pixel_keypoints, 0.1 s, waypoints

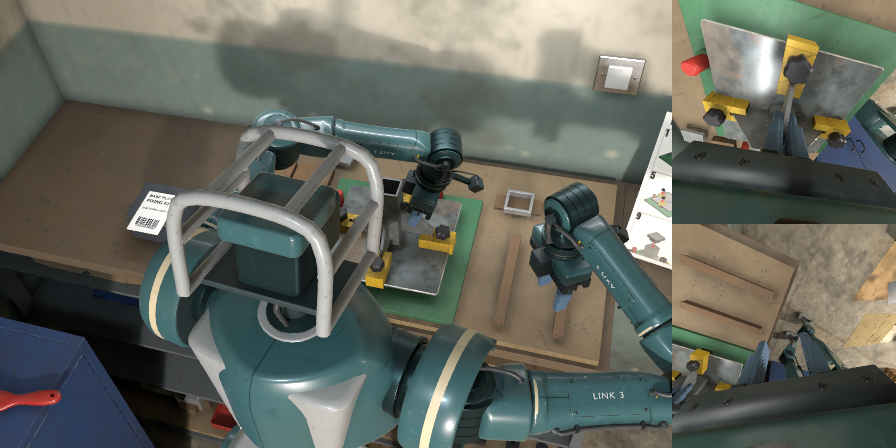R 361 112 1260, 9 65 76, 29 71 -64, 44. L 158 -13 1520, -18 58 80, -30 74 -60, 6. Base. Camera 1280, -9 -65 -76

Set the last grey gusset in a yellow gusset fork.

R724532501705577501723621501 L593440505575499506578488504 B500500500
